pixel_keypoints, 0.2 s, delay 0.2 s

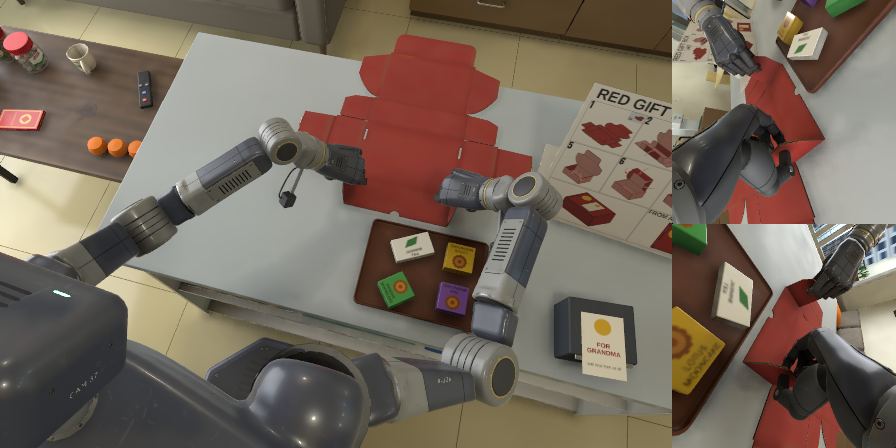R 258 -48 990, 15 6 99, -95 -26 16, 0, tips 18 37 106, 20 51 107, 6 44 70, -10 40 61, -21 39 56. L 28 -102 1024, 12 6 99, -97 -20 13, 0, tips 18 -36 106, 20 -50 106, 6 -45 69, -9 -40 61, -21 -39 55. Base. Camera 952, -4 -39 -92

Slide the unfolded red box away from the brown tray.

R610449504609461504600458504t502516491i503485490m500500495r500500497l500501497 L497412504499426503508429504t502484490i502512492m500500496r500499496l500499497 B500500500
